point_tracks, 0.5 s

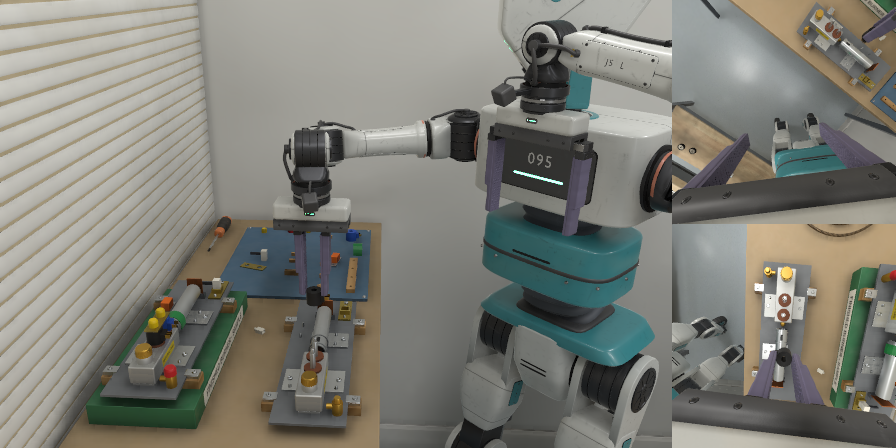R -40 114 1101, 1 93 38, -99 -4 13, 28. L 304 -15 953, 0 93 37, -65 -28 71, 128. Base. Camera 664, 0 -93 -37
0: (311.5, 224.7, 1.056)
1: (326.1, 286.5, 1.098)
2: (300.1, 285.1, 1.104)
10: (537.4, 138.3, 0.909)
11: (489.4, 201.2, 1.006)
12: (571.8, 226.5, 0.901)
base: (0.000, 0.000, 0.000)

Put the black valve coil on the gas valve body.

0: (309.1, 251.2, 0.959)
1: (316.5, 317.5, 1.003)
2: (304.5, 317.0, 1.004)
10: (537.5, 138.0, 0.909)
11: (489.4, 200.8, 1.006)
12: (571.7, 226.2, 0.901)
